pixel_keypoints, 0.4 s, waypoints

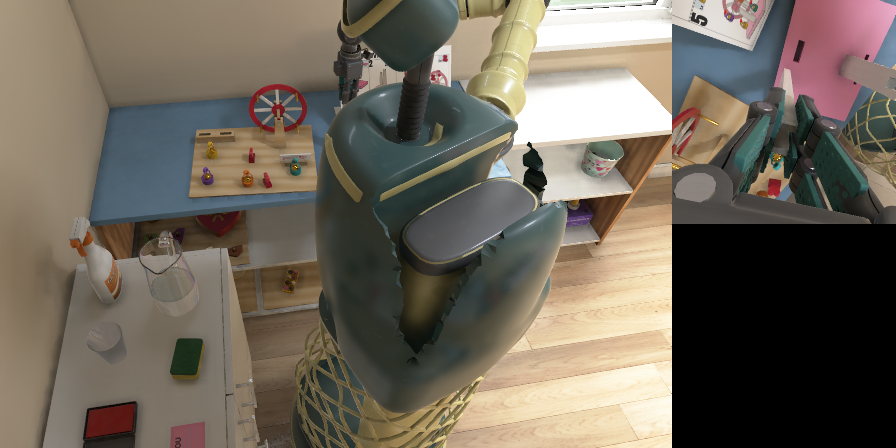R 39 -417 1655, -3 64 76, 38 72 -59, 11. Base. Camera 1230, 3 -65 -76

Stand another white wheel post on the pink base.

R529265511525310508528315513 B500500500
